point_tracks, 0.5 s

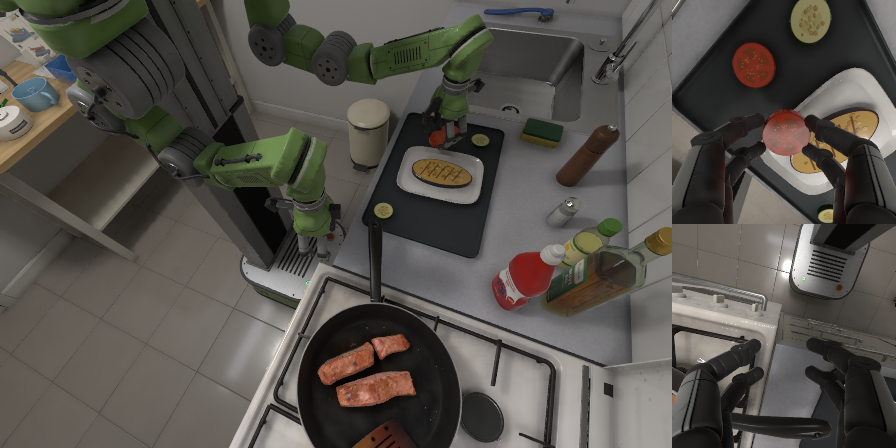R -32 33 665, 9 51 86, 15 -86 49, 49, tips 18 -33 146, 18 33 146, -18 33 146, -18 -33 146. L 284 -239 826, 8 50 86, 42 77 -48, 43, tips 18 30 147, 18 -30 147, -18 -29 147, -18 30 146. Base. Camera 681, -9 -51 -86
0: (311.7, 208.3, 0.562)
1: (317.4, 252.6, 0.648)
2: (323.0, 224.6, 0.682)
3: (0.018, -0.033, 0.146)
4: (0.018, 0.033, 0.146)
5: (-0.018, 0.033, 0.146)
6: (-0.018, -0.033, 0.146)
10: (450.1, 97.4, 0.722)
11: (446.3, 142.5, 0.810)
12: (432.6, 127.9, 0.841)
13: (0.018, 0.030, 0.147)
14: (0.018, -0.030, 0.147)
15: (-0.018, -0.029, 0.147)
16: (-0.018, 0.030, 0.146)
base: (0.000, 0.000, 0.000)

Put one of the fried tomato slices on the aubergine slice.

0: (311.5, 208.3, 0.562)
1: (317.2, 252.7, 0.648)
2: (322.8, 224.6, 0.682)
3: (0.018, -0.033, 0.147)
10: (467.5, 126.5, 0.678)
11: (460.7, 168.8, 0.770)
12: (448.0, 156.8, 0.793)
13: (0.018, 0.027, 0.146)
14: (0.018, -0.026, 0.146)
15: (-0.018, -0.025, 0.146)
16: (-0.018, 0.026, 0.146)
